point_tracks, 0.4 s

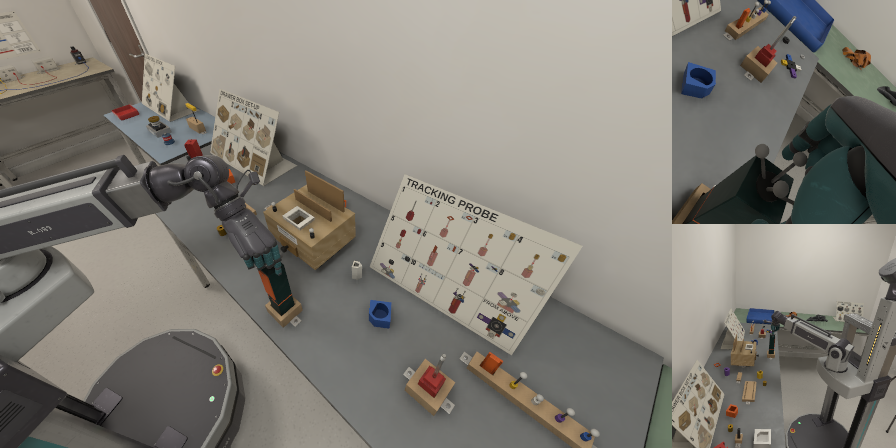R -154 85 689, 5 71 70, 71 47 -52, 35, tips 15 10 122, 15 84 123, 6 36 86, -9 31 78, -18 32 70. Base. Camera 756, -6 -71 -70
0: (254.9, 223.0, 0.604)
1: (260.2, 254.2, 0.703)
2: (274.6, 267.0, 0.674)
3: (0.015, 0.010, 0.122)
4: (0.015, 0.084, 0.123)
5: (0.006, 0.036, 0.086)
6: (-0.009, 0.031, 0.078)
7: (-0.018, 0.032, 0.070)
base: (0.000, 0.000, 0.000)

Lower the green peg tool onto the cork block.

0: (257.2, 230.9, 0.620)
1: (262.1, 260.2, 0.719)
2: (276.4, 273.1, 0.690)
